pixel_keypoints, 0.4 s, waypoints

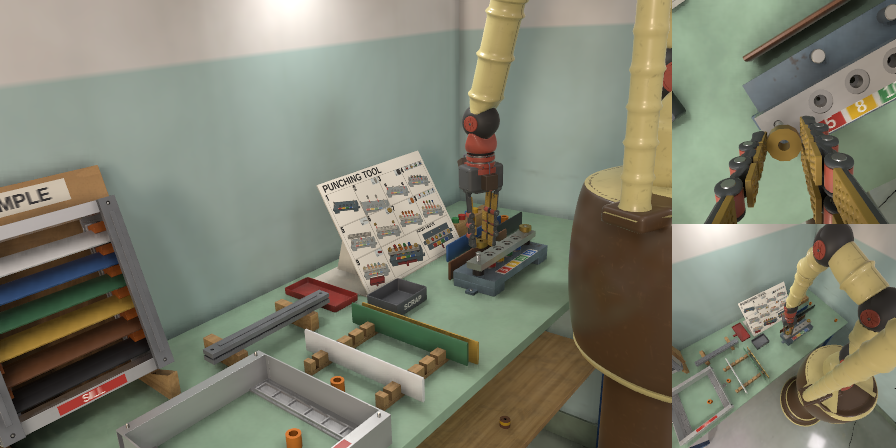R 345 31 1448, 8 94 33, 94 -18 29, 30. Base. Camera 1483, -7 -94 -33

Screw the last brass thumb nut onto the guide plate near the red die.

R642453502638526505645523499 B500500500
